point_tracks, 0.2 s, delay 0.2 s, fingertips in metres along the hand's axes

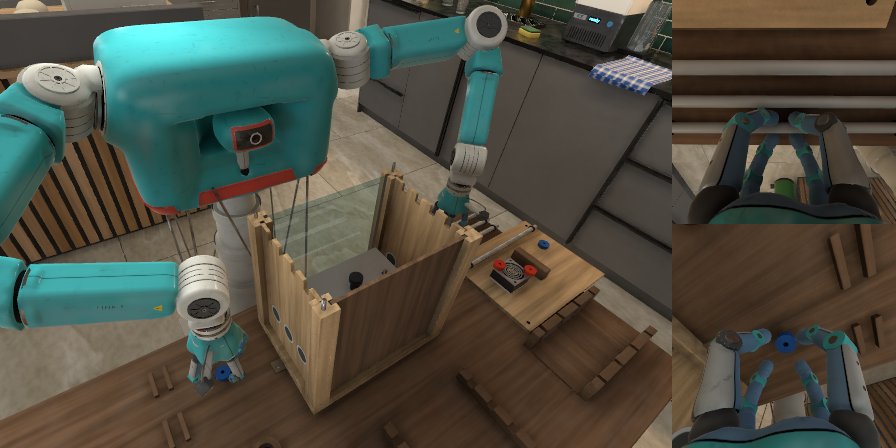R -198 248 660, -7 75 66, -76 -46 45, 42, tips 0 -28 123, 27 0 123, 0 28 123, -27 0 123. L 291 11 1011, -6 75 66, -19 64 -75, 19, tips 0 16 123, 17 0 123, 0 -16 123, -17 0 123. Base. Camera 650, 7 -75 -66
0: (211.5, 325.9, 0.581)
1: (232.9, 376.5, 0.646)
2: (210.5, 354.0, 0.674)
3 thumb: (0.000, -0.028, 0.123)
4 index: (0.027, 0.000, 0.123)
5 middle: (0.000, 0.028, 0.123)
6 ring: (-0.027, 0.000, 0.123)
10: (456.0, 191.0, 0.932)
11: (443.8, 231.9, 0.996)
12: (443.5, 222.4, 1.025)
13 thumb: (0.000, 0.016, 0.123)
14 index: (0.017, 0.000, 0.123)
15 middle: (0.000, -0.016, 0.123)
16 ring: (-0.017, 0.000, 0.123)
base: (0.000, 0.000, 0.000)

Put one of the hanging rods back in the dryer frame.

0: (211.5, 326.0, 0.581)
1: (232.9, 376.6, 0.646)
2: (210.4, 354.0, 0.674)
3 thumb: (0.000, -0.027, 0.123)
10: (455.9, 190.2, 0.931)
11: (443.6, 228.9, 1.003)
12: (443.5, 224.0, 1.018)
13 thumb: (0.000, 0.001, 0.114)
14 index: (-0.005, 0.000, 0.110)
15 middle: (0.000, 0.007, 0.109)
16 ring: (0.004, 0.000, 0.111)
base: (0.000, 0.000, 0.001)
